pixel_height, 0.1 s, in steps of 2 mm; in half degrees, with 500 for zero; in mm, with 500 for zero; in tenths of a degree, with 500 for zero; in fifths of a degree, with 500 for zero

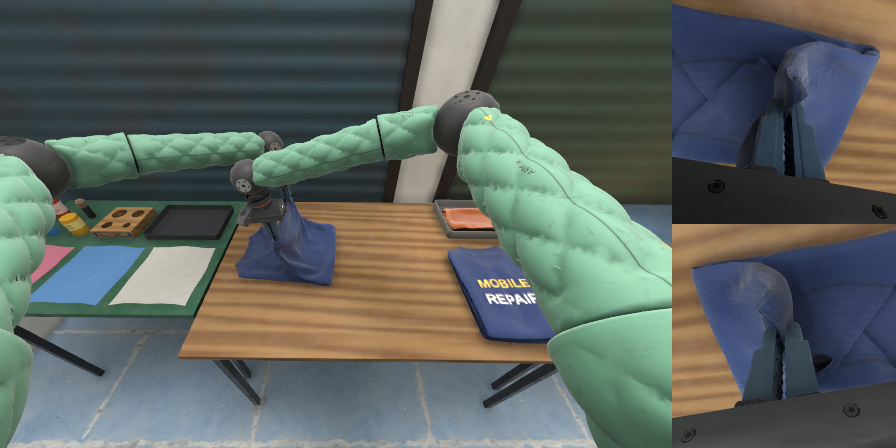R -187 524 531, 17 99 -2, -98 17 6, 5. L -177 524 721, 17 99 -1, 98 -17 -6, 4. Base. Head 0 41. Camera 1515, 0 67 74, 100 0 0

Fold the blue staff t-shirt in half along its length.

R270238487500500498501 L283202487500500498496 E500500
